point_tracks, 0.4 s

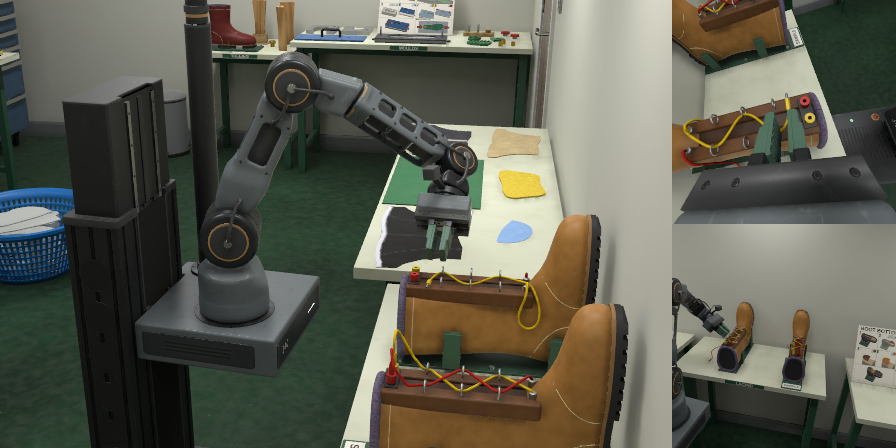R 178 45 1547, -22 82 -53, -96 -10 26, 12. Base. Camera 799, 0 -93 -36
0: (446.5, 194.2, 1.611)
1: (445.0, 249.6, 1.543)
2: (426.8, 247.7, 1.552)
base: (0.000, 0.000, 0.000)

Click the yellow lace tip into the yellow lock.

0: (440.9, 206.4, 1.579)
1: (439.5, 263.6, 1.511)
2: (421.0, 261.6, 1.519)
